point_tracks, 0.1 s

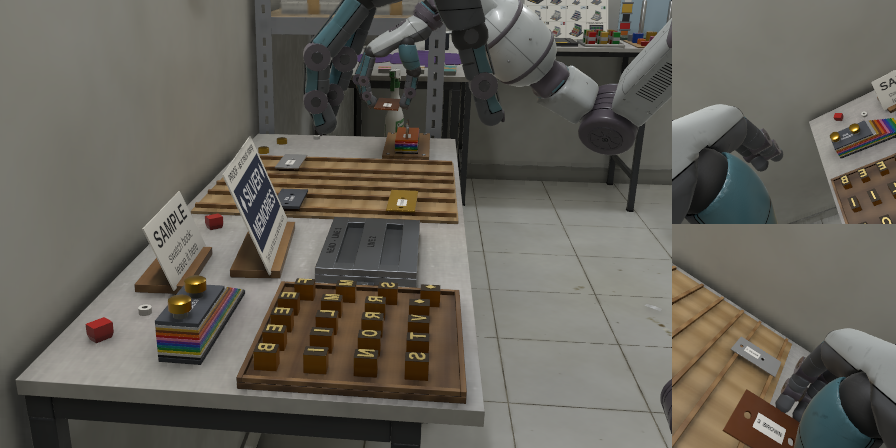R 105 -254 1539, -2 94 33, -99 -6 11, 45, tips 21 24 153, 29 89 154, 6 89 154. L 62 -100 648, 0 94 34, 100 -2 4, 119, tips 22 14 152, 30 -130 154, 6 -130 154. Base. Camera 415, 0 -94 -34
0: (389.2, 37.6, 1.499)
1: (402.4, 98.8, 1.535)
2: (370.4, 97.3, 1.542)
3: (0.021, 0.024, 0.153)
4: (0.029, 0.089, 0.154)
5: (0.006, 0.089, 0.154)
10: (411.5, -42.0, 0.607)
11: (487.4, 105.2, 0.651)
12: (326.2, 107.4, 0.645)
13: (0.022, 0.014, 0.152)
14: (0.030, -0.130, 0.154)
15: (0.006, -0.130, 0.154)
base: (0.000, 0.000, 0.000)

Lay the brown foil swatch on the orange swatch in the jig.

0: (397.0, 35.6, 1.548)
1: (408.7, 94.7, 1.585)
2: (379.6, 93.4, 1.592)
3: (0.021, 0.026, 0.153)
4: (0.029, 0.088, 0.154)
5: (0.006, 0.088, 0.154)
10: (411.4, -41.7, 0.608)
11: (487.3, 105.5, 0.652)
12: (326.2, 107.6, 0.645)
